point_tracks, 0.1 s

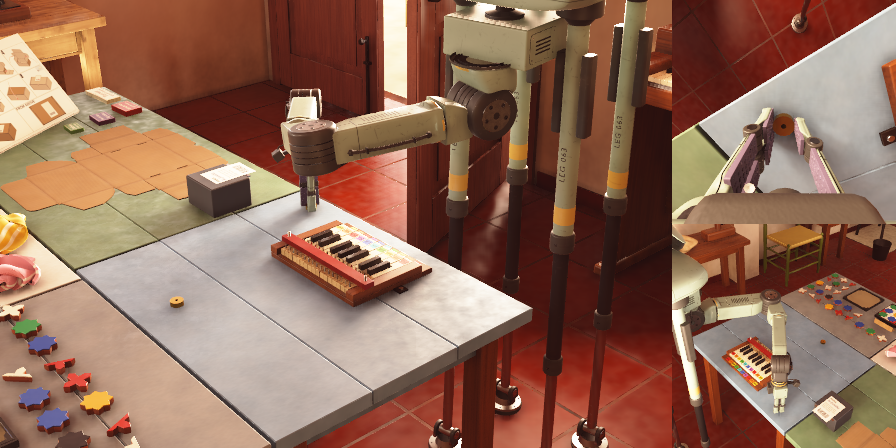R -61 -55 2294, 3 89 45, 14 44 -89, 26. Base. Camera 999, -3 -89 -45
0: (307.4, 153.9, 2.241)
1: (308.6, 196.3, 2.315)
2: (310.9, 204.2, 2.274)
base: (0.000, 0.000, 0.000)

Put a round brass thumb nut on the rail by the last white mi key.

0: (307.0, 147.9, 2.232)
1: (308.8, 192.8, 2.294)
2: (309.9, 196.3, 2.276)
